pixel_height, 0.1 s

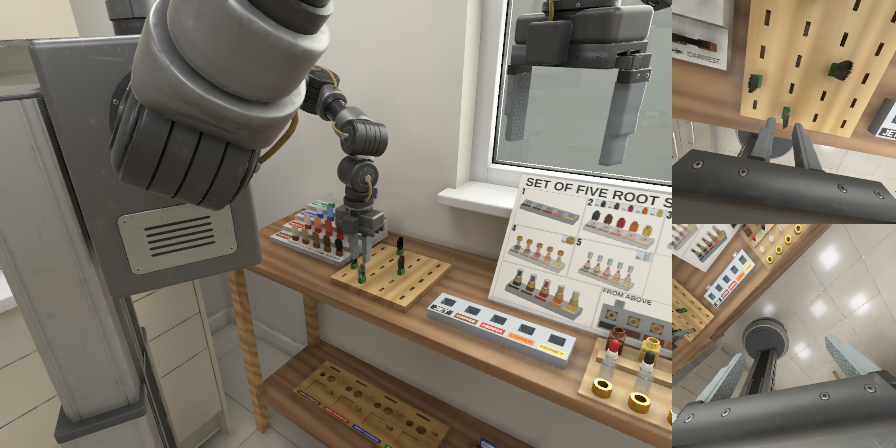R 226 113 436, 0 100 0, 38 0 -92, 110. L 31 490 896, 0 100 0, 76 1 -65, 25. Base. Camera 584, -2 41 91, 100 6 0

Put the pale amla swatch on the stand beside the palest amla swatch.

R557138471 L360256091500500500500 B500500500
